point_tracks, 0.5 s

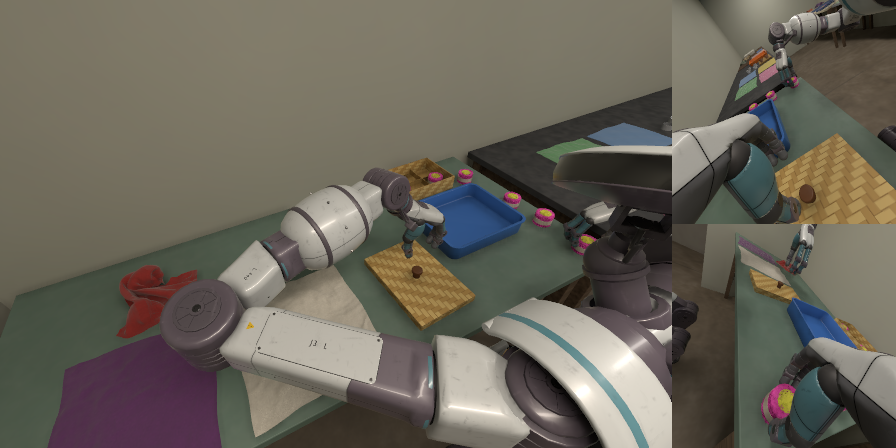R 784 54 998, 6 75 65, -98 -7 17, 51, tips 22 21 153, 30 93 154, 6 93 154. L 235 62 880, 6 76 65, -89 34 -32, 62, tips 21 -17 153, 30 -99 155, 6 -99 155. Base. Camera 773, -5 -76 -65
0: (605.6, 210.1, 0.919)
1: (599.4, 241.1, 0.992)
2: (573.9, 239.3, 1.004)
3: (0.022, 0.021, 0.153)
4: (0.030, 0.093, 0.154)
5: (0.006, 0.093, 0.154)
10: (425.9, 211.4, 0.802)
11: (408.3, 251.1, 0.867)
12: (432.2, 240.3, 0.893)
13: (0.021, -0.017, 0.153)
14: (0.030, -0.099, 0.155)
15: (0.006, -0.099, 0.155)
base: (0.000, 0.000, 0.000)

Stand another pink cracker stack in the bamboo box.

0: (607.6, 206.9, 0.912)
1: (598.6, 238.2, 0.986)
2: (578.1, 236.8, 0.995)
3: (0.022, 0.027, 0.152)
4: (0.030, 0.088, 0.154)
5: (0.006, 0.090, 0.154)
